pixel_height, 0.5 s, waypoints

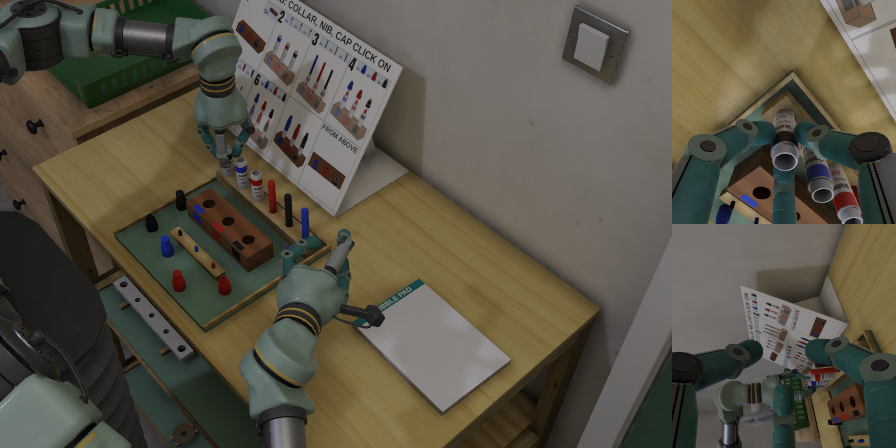R 1 860 774, 27 16 95, -52 85 1, 39, tips 0 -28 146, 24 14 147, -24 14 147. L -195 984 1118, 0 100 0, 86 0 52, 18, tips 0 18 147, 14 -8 147, -15 -8 147. Base. Camera 1065, 0 72 69, 100 -1 0

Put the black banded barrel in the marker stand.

R332248205500500500501t500500500i500500500m500500500 L225153082500499500483t500491496i487508493m512506494 B500500500
